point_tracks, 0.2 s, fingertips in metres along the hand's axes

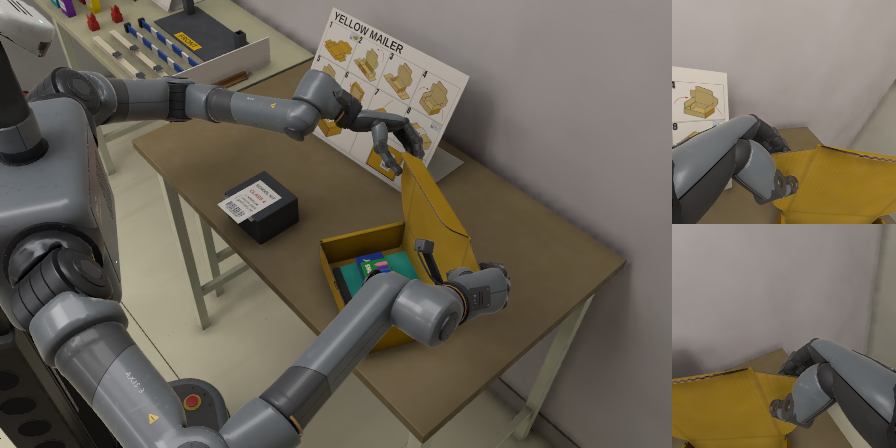R 223 82 1046, -2 -10 99, 100 -4 1, 27, tips 17 25 124, 25 69 125, 6 68 125, -15 69 121. L 137 -118 1237, 42 91 1, -84 39 -37, 27, tips 17 -25 124, 26 -69 124, 6 -68 124, -15 -69 121. Base. Camera 1833, 0 -69 -72
0: (489.1, 287.2, 0.927)
1: (456.1, 273.0, 1.046)
2: (484.3, 271.9, 1.047)
3 thumb: (0.017, 0.025, 0.124)
4 index: (0.025, 0.069, 0.125)
5 middle: (0.006, 0.068, 0.125)
6 ring: (-0.015, 0.069, 0.121)
10: (379.7, 106.5, 1.235)
11: (395.5, 167.0, 1.228)
12: (414.8, 158.4, 1.246)
13 thumb: (0.017, -0.025, 0.124)
14 index: (0.026, -0.069, 0.124)
15 middle: (0.006, -0.068, 0.124)
16 ring: (-0.015, -0.069, 0.121)
base: (0.000, 0.000, 0.000)

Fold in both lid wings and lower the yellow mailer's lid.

0: (488.5, 286.8, 0.930)
1: (455.6, 272.7, 1.049)
2: (484.0, 271.6, 1.050)
3 thumb: (0.017, 0.024, 0.124)
10: (380.6, 108.2, 1.235)
11: (396.5, 168.6, 1.228)
12: (415.7, 160.1, 1.246)
14 index: (0.025, -0.069, 0.124)
